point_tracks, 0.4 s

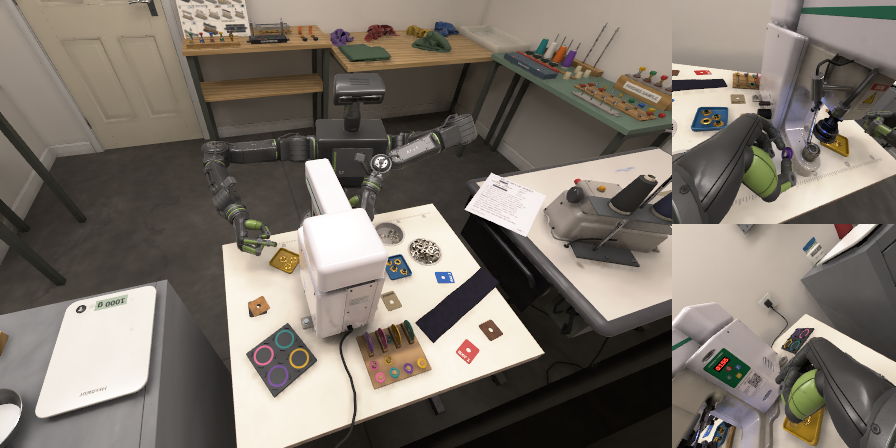R -175 55 838, 94 34 -3, -27 70 -66, 0, tips 21 44 80, 17 48 125, 6 44 74, -10 40 66, -22 39 60. L 15 -2 941, -76 58 28, -29 -70 65, 6, tips 18 -31 107, 18 -61 108, 6 -44 69, -10 -41 61, -21 -40 55. Base. Camera 1515, 4 -68 -73
0: (231.6, 228.2, 0.842)
1: (273.3, 240.2, 0.845)
2: (270.4, 245.5, 0.832)
3: (0.021, 0.044, 0.080)
4: (0.017, 0.048, 0.125)
5: (0.006, 0.044, 0.074)
6: (-0.010, 0.040, 0.066)
7: (-0.022, 0.039, 0.060)
10: (370.5, 199.2, 0.907)
11: (338.6, 219.6, 0.950)
12: (341.1, 225.4, 0.933)
13: (0.018, -0.031, 0.107)
14: (0.018, -0.061, 0.108)
15: (0.006, -0.044, 0.069)
16: (-0.010, -0.041, 0.061)
17: (-0.021, -0.040, 0.055)
base: (0.000, 0.000, 0.000)

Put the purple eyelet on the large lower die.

0: (231.6, 228.2, 0.842)
1: (273.4, 240.2, 0.845)
2: (270.5, 245.5, 0.832)
4: (0.017, 0.048, 0.124)
5: (0.006, 0.043, 0.075)
10: (367.3, 200.2, 0.906)
11: (335.6, 220.8, 0.947)
12: (337.8, 226.1, 0.932)
13: (0.018, -0.032, 0.106)
14: (0.019, -0.058, 0.107)
17: (-0.021, -0.040, 0.056)
